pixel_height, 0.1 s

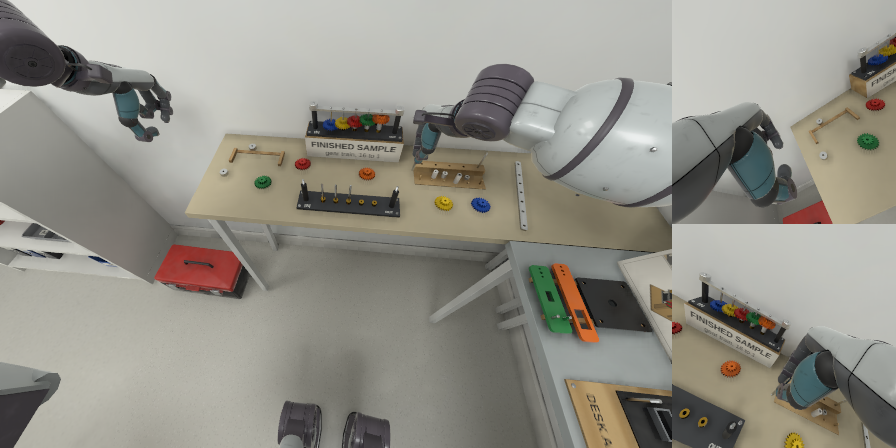R 209 435 488, -8 99 6, 10 -6 99, 0, tips 21 47 153, 25 69 155, 9 55 84. L -408 371 502, -1 100 1, -10 1 -100, 18, tips 24 -31 133, 26 -85 136, 9 -54 93. Base. Camera 576, 0 84 54, 100 0 0

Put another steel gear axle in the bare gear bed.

R399157146500500500500t500504499i501496498m500499501 L160127206500500500501t500499499i500500500m499500500 B500500500
